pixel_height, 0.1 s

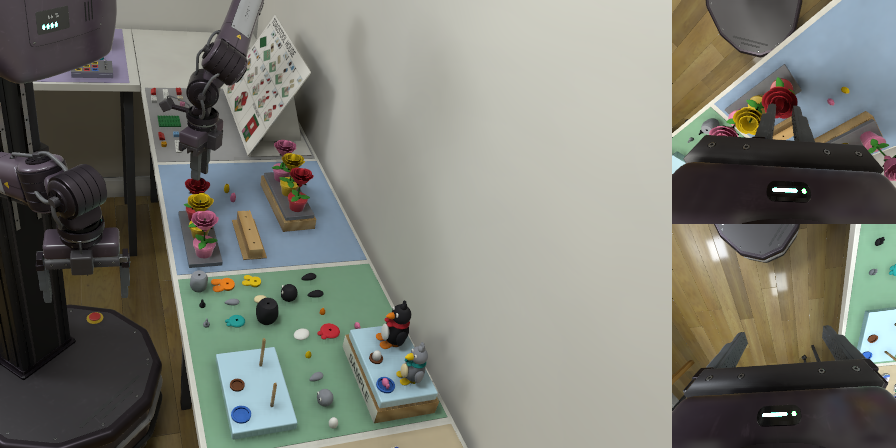R -296 802 805, 0 100 0, 97 0 26, 110. L -182 830 1261, -1 100 0, 38 1 92, 23. Base. Camera 975, 10 59 80, 99 -16 0

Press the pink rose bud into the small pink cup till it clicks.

R085291174 L209166144500498500500 B500500500
